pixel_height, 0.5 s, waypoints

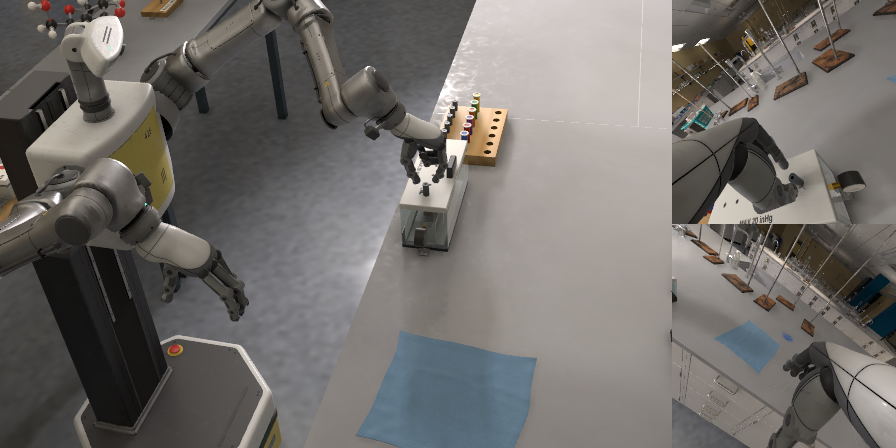R -289 881 972, 0 100 0, 96 0 -29, 104, tips 9 -10 133, 25 112 135, 7 113 135, -11 113 131. L 91 1023 1451, 0 100 0, -100 0 1, 11, tips 15 -31 134, 17 -70 135, 7 -47 80, -11 -43 71. Base. Camera 1184, -6 61 79, 100 9 0

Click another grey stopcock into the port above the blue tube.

R203296303 L430130213500501500499t500501500i500500500m500500500r500500500 B500500500
